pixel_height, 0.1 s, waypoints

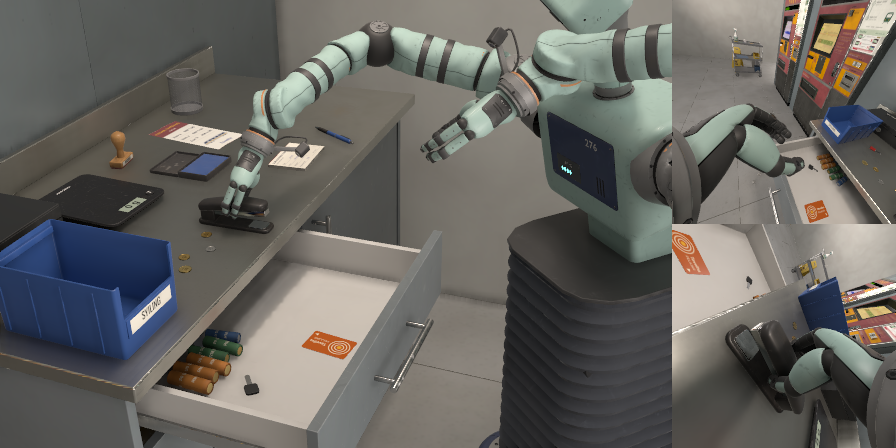R -213 716 1404, -33 94 8, -34 -3 -94, 15, tips 13 26 104, 18 54 105, 4 54 105. L 123 463 1097, -72 60 35, 39 -8 92, 32, tips 13 -17 104, 18 -60 105, 4 -62 105. Camera 889, -2 47 88, 100 4 0

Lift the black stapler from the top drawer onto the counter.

R235209174501500500504t500498500i500503500m500502500 L434142426500500500487t500494500i500508500m500508500
